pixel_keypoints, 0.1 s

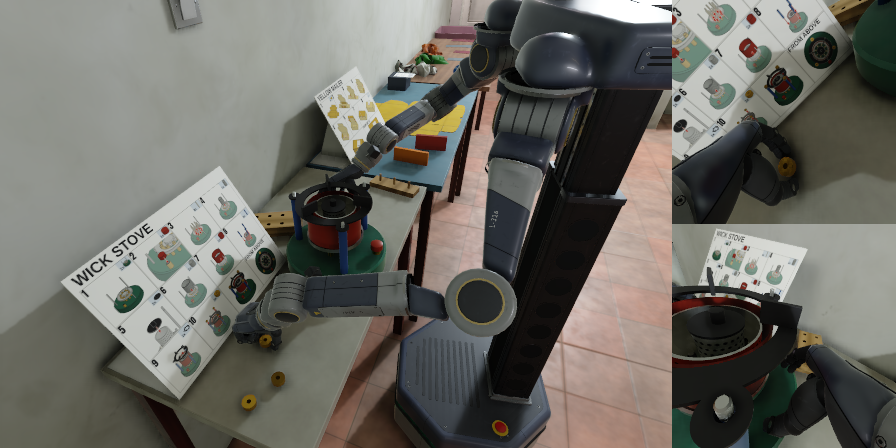R 6 -36 1069, -4 98 18, -100 -5 2, 76, tips 15 1 125, 23 92 125, 7 92 126, -10 40 66, -21 39 60. L -155 252 825, 5 81 59, 84 29 -46, 37, tips 14 -21 124, 23 -72 125, 6 -73 125, -10 -40 66, -21 -39 60. Base. Camera 700, -4 -80 -59

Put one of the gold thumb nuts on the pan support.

R503416500516481500485478500t500500500i500500500m500500500r500500500l500500500 L420614501438678504421663499t501495500i500503500m500504500r500500500l500500500 B500500500
